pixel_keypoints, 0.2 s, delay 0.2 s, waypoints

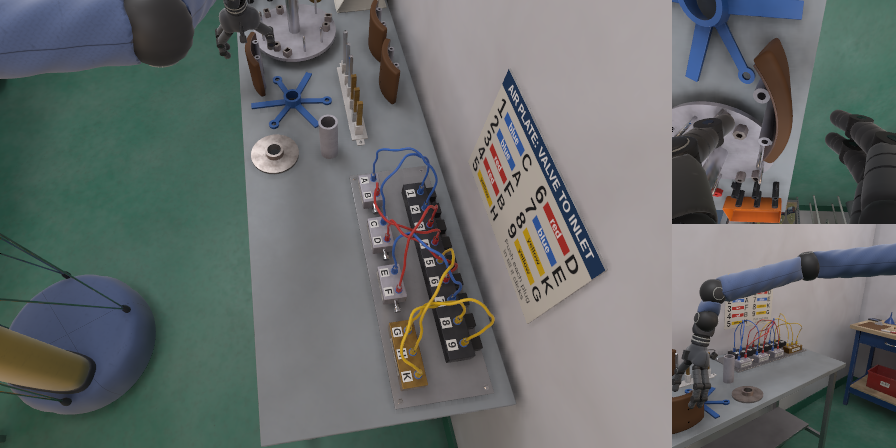R -276 -551 1324, -4 20 98, -99 13 -6, 114, tips 0 -72 177, 15 65 178, -15 64 178. Base. Camera 1041, -1 -47 -88

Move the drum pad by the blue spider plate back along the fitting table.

R405204513430238511394245513t500508500i500489500m500488500 B500500500
